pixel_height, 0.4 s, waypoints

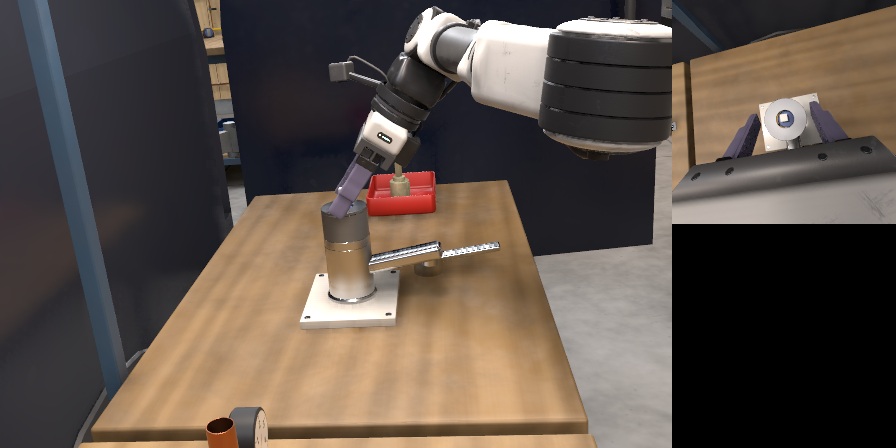R -20 285 923, -58 81 7, 10 -1 99, 70. Base. Camera 431, -3 33 94, 99 10 0

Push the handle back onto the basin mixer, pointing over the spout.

R370154191499501498500 B500500500
